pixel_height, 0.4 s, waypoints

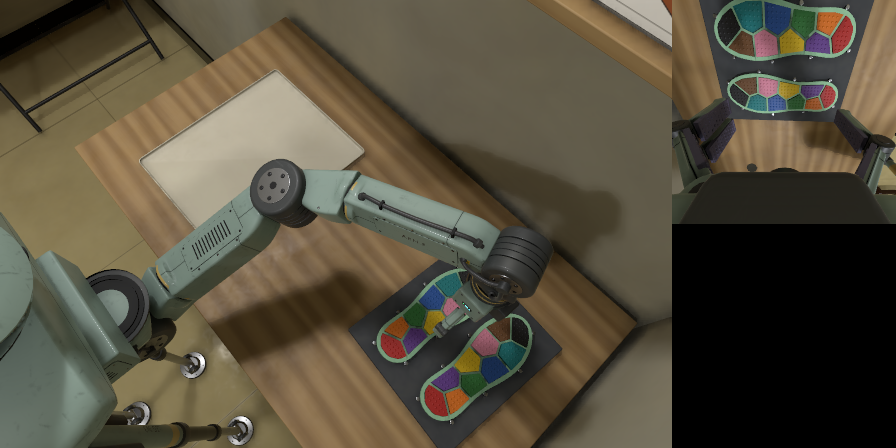R 227 781 183, 0 100 0, -78 0 -63, 120. Base. Camera 962, 0 91 40, 100 0 0

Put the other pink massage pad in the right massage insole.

done
